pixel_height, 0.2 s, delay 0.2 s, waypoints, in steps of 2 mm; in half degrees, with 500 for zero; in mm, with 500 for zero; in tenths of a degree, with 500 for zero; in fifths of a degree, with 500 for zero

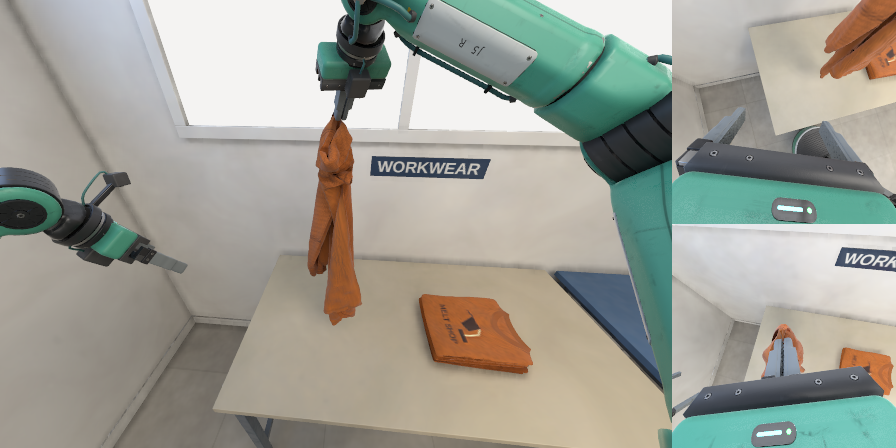R 10 62 506, -17 77 62, 96 -1 28, 2. L -364 317 352, 24 86 44, 88 0 -48, 110. Base. Head -2 33. Camera 884, 0 55 83, 100 0 0

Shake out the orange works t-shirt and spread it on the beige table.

R339116407499500501498 L159257283500500500500 B500500500 E500502
